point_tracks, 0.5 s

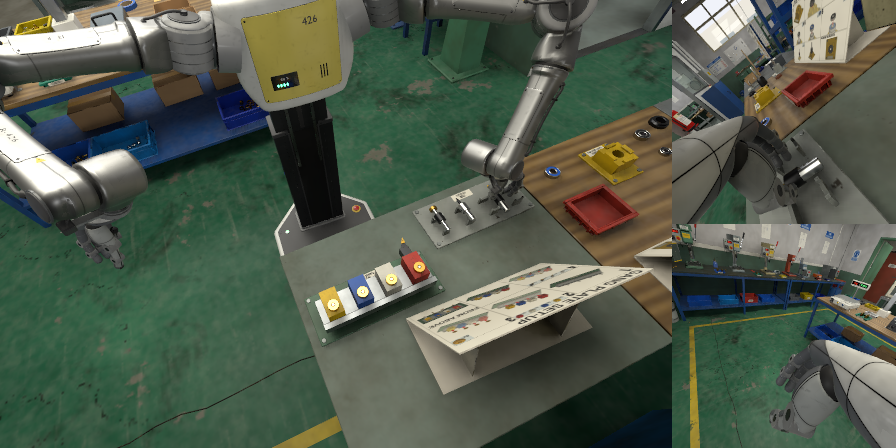R -458 70 661, -3 81 58, -88 -30 37, 33, tips 15 26 134, 26 75 135, 7 75 135, -11 43 71. L 512 -93 1015, 16 52 84, -94 34 -4, 32, tips 15 -28 133, 25 -76 135, 7 -76 135, -11 -43 71. Base. Camera 880, -9 -54 -84
0: (83.2, 207.6, 0.591)
1: (116.3, 262.0, 0.651)
2: (99.8, 253.2, 0.671)
3: (0.015, 0.026, 0.134)
4: (0.026, 0.075, 0.135)
5: (0.007, 0.075, 0.135)
6: (-0.011, 0.043, 0.071)
10: (511.8, 167.3, 0.914)
11: (492.5, 195.8, 1.014)
12: (508.0, 190.1, 1.016)
13: (0.015, -0.028, 0.133)
14: (0.025, -0.076, 0.135)
15: (0.007, -0.076, 0.135)
16: (-0.011, -0.043, 0.071)
base: (0.000, 0.000, 0.000)

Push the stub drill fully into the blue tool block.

0: (83.2, 207.5, 0.591)
1: (116.3, 262.0, 0.651)
2: (99.8, 253.1, 0.671)
3: (0.014, 0.026, 0.134)
5: (0.007, 0.075, 0.136)
10: (509.4, 171.9, 0.932)
11: (489.9, 199.5, 1.032)
12: (506.0, 193.9, 1.034)
13: (0.014, -0.026, 0.134)
14: (0.026, -0.077, 0.136)
16: (-0.010, -0.043, 0.072)
